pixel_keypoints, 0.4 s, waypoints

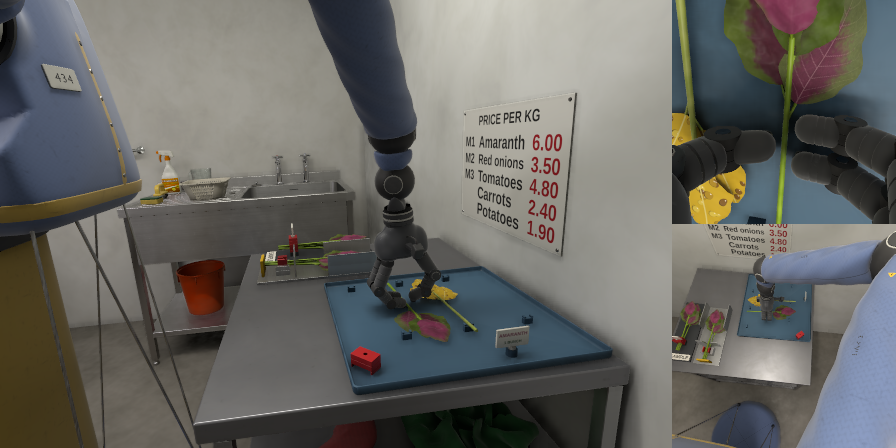R 152 166 790, 14 95 29, -97 20 -16, 12, tips 0 -18 159, 15 17 160, -15 17 160. Base. Camera 368, -6 -97 -23

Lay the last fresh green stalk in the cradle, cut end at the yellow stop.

R564543502573619500565622503t500506499i500492500m500492500 B500500500
